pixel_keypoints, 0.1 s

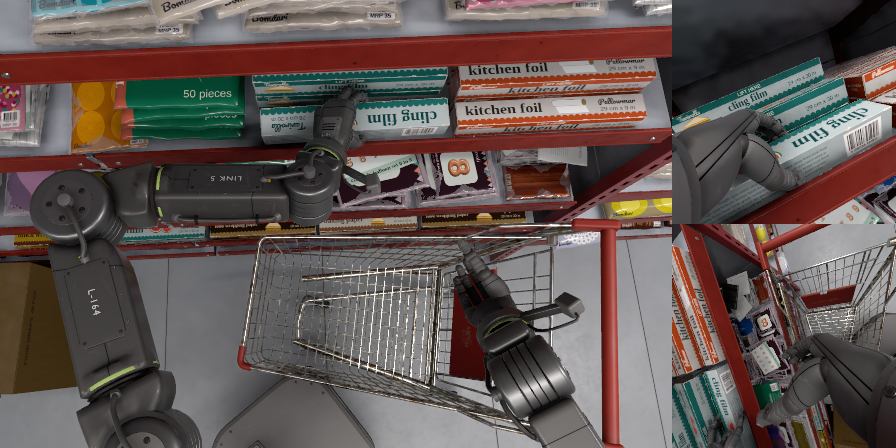R 184 42 711, -40 -81 43, 38 29 88, 75, tips 13 -4 105, 18 83 105, 3 83 105, -11 84 102, -23 83 88. L 39 -166 833, 38 -17 91, 4 99 17, 46, tips 13 -12 105, 20 -72 106, 6 -70 105, -9 -36 47, -19 -35 42. Camera 1986, 0 -25 -97

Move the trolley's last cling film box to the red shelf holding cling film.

R679661500626531497636556503t500500500i500501500m500500500r500500500l500500500 L494343500523378501522312500t500501500i500498500m500498500r500500500l500500500
